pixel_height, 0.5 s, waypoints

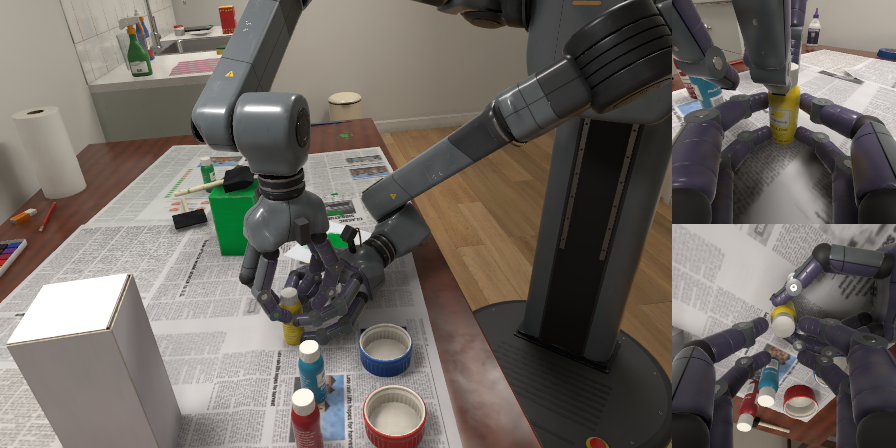R -91 439 553, -2 100 -1, 85 2 52, 32, tips 22 -26 175, 22 26 175, -22 25 175, -22 -26 175. L -97 500 576, -73 19 -66, -67 0 74, 26, tips 22 22 175, 22 -23 175, -22 -22 175, -22 22 175. Camera 536, -3 49 87, 100 7 0

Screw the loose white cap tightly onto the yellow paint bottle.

R294298096500500500489t500506501i500495501m500493501r500506501 L296319036500500500485t500480491i500530486m500527489r500474489
